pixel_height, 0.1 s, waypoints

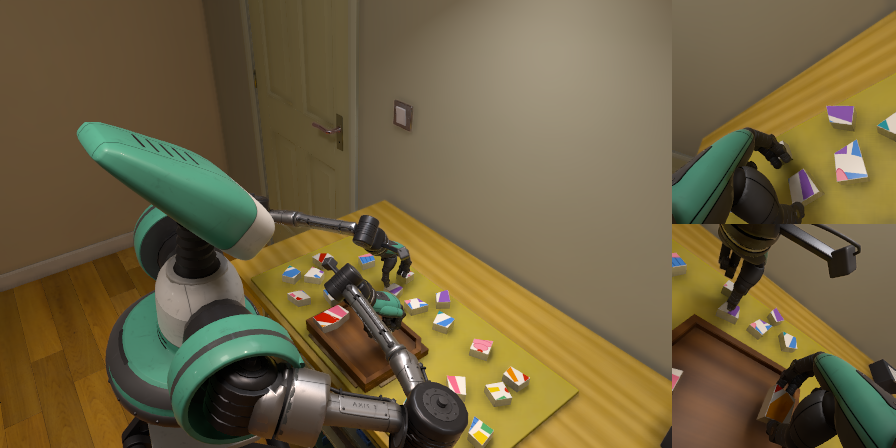R 91 846 831, 1 100 -1, 88 0 47, 37, tips 15 21 124, 24 74 125, 6 73 125, -10 41 60, -21 40 55. L 146 869 1046, 1 100 -1, -70 -1 -71, 50, tips 15 -14 125, 24 -79 126, 6 -79 125, -10 -40 66, -21 -39 60. Base. Camera 947, -1 55 83, 100 2 0

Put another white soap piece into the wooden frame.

R339318097500499500486t500505499i500498500m500497499r500500500l500500501 L393277078500501500499t500500500i500500500m500501500r500500500l500500500 B500500500
